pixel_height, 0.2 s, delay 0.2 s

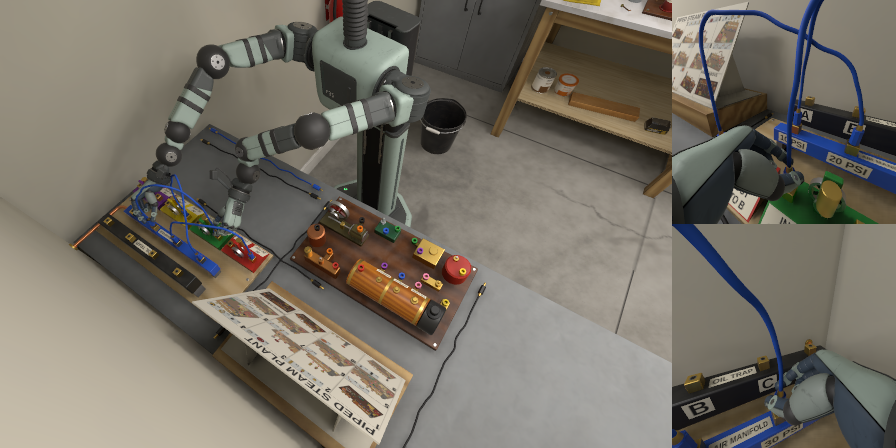R -596 871 556, 13 65 -75, -98 0 -17, 4, tips 14 28 104, 13 51 105, 6 37 58, -8 33 53. L -406 911 538, -75 62 -23, -30 -1 95, 4, tips 14 -27 104, 14 -51 105, 6 -37 60, -9 -35 53. Base. Camera 994, -4 86 52, 100 5 0

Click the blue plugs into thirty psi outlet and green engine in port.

R148218120500500500508t499495501i498506500m500501503r500501503 L214229081500500500508t498505500i498495500m500500501r500501502 B500500500
